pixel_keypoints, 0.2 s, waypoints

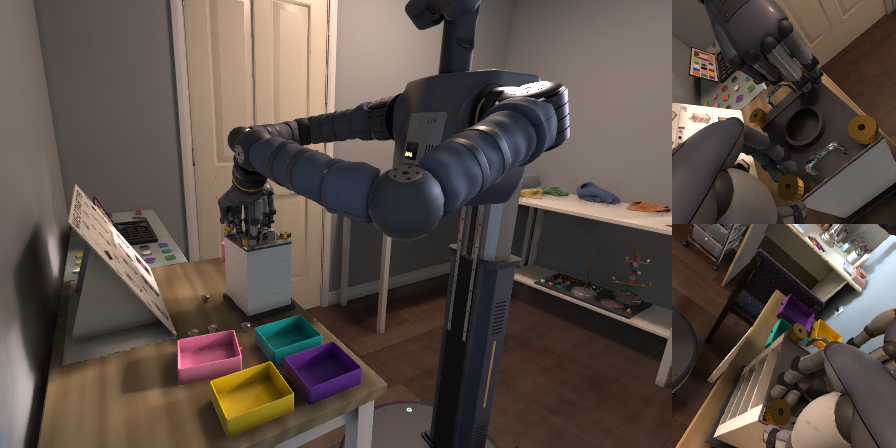R -186 -7 939, -3 97 26, 52 24 -82, 24, tips 15 27 124, 23 66 125, 7 66 125, -10 41 58, -22 41 52. L -189 32 796, -3 97 25, 52 23 -82, 26, tips 16 -26 125, 24 -67 125, 6 -67 125, -10 -40 66, -22 -39 60. Base. Camera 437, 3 -96 -26

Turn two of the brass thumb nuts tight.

R426423500420492495434497505t500500500i500501500m500500500r500500502l500500502 L410438501422524507404518495t499501500i500498500m500499500r500500500l500500500 B500500500
